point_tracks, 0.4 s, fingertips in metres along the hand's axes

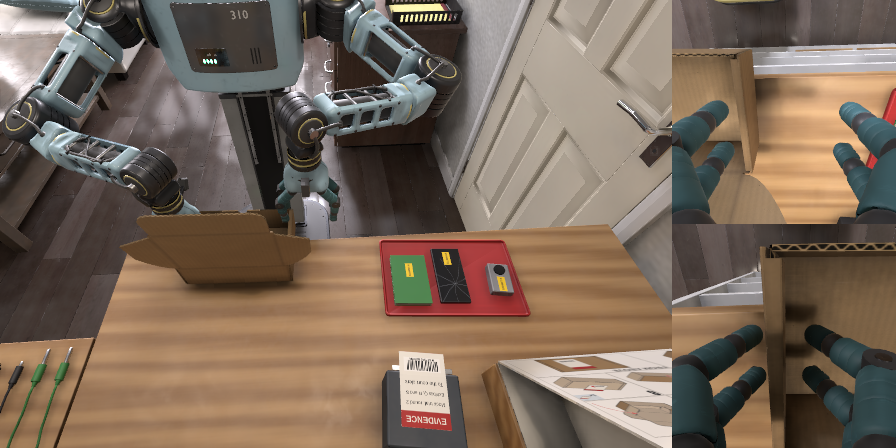R -323 46 764, 0 61 80, 100 -3 2, 30, tips 19 -23 131, 19 23 131, -19 23 131, -19 -23 131. L -56 -30 716, 0 62 79, 100 -2 2, 81, tips 18 49 132, 19 -49 131, -19 -49 131, -19 49 131. Base. Camera 1478, 0 -61 -79
0: (170.7, 209.1, 0.669)
1: (179.9, 243.6, 0.763)
2: (202.3, 243.0, 0.765)
3 thumb: (0.019, -0.023, 0.131)
4 index: (0.019, 0.023, 0.131)
5 middle: (-0.019, 0.023, 0.131)
6 ring: (-0.019, -0.023, 0.131)
10: (304.6, 166.2, 0.622)
11: (332.5, 208.3, 0.717)
12: (284.3, 209.3, 0.715)
13 thumb: (0.018, 0.049, 0.132)
14 index: (0.019, -0.049, 0.131)
15 middle: (-0.019, -0.049, 0.131)
16 ring: (-0.019, 0.049, 0.131)
base: (0.000, 0.000, 0.000)

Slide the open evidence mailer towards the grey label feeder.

0: (170.2, 209.9, 0.669)
1: (179.5, 244.3, 0.764)
2: (201.9, 243.7, 0.765)
5 middle: (-0.019, 0.024, 0.131)
6 ring: (-0.019, -0.022, 0.131)
10: (304.5, 166.7, 0.622)
11: (332.7, 208.3, 0.718)
12: (284.7, 209.5, 0.716)
13 thumb: (0.018, 0.048, 0.132)
